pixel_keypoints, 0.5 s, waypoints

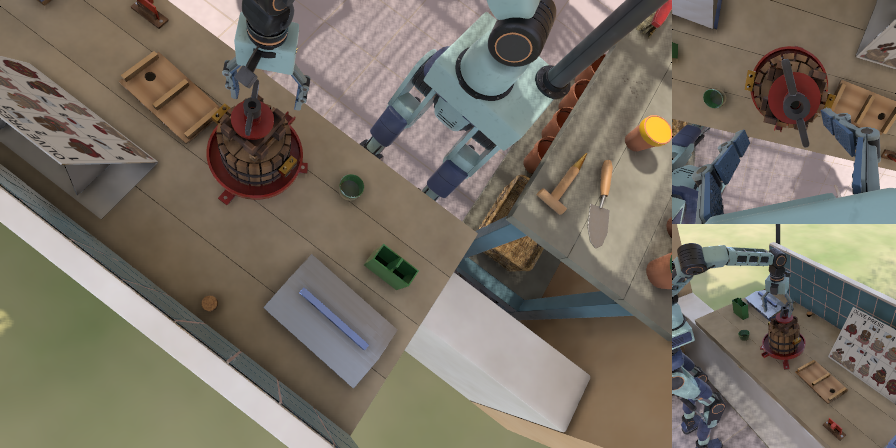R -137 -254 809, -16 26 95, -98 -15 -13, 113. Base. Camera 1019, 16 -25 -96

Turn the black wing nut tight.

R471273509495337507433319508 B500500500
